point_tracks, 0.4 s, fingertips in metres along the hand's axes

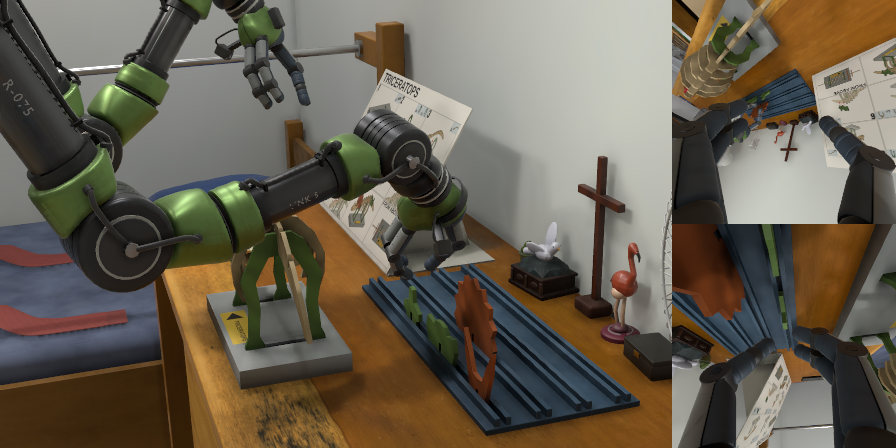R 113 54 1338, -10 68 72, -97 9 -21, 19, tips 0 -19 145, 12 17 146, -12 18 147. L -76 -201 1524, 38 92 -9, 47 -11 88, 79, tips 0 49 146, 12 -48 147, -12 -48 147. Base. Camera 593, -4 -95 -32
0: (432.1, 201.4, 1.251)
1: (431.1, 261.0, 1.342)
2: (403.7, 263.7, 1.334)
3 thumb: (0.000, -0.019, 0.145)
4 index: (0.012, 0.017, 0.146)
5 middle: (-0.012, 0.018, 0.147)
10: (257.8, 26.0, 1.535)
11: (302.2, 95.3, 1.568)
12: (269.8, 94.6, 1.481)
13 thumb: (0.000, 0.049, 0.146)
14 index: (0.012, -0.048, 0.147)
15 middle: (-0.012, -0.048, 0.147)
base: (0.000, 0.000, 0.000)

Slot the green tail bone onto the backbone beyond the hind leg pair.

0: (429.3, 216.6, 1.266)
1: (427.8, 272.7, 1.359)
2: (401.4, 276.8, 1.350)
5 middle: (-0.012, 0.018, 0.146)
10: (257.6, 26.0, 1.535)
11: (302.1, 95.3, 1.568)
12: (269.6, 94.7, 1.481)
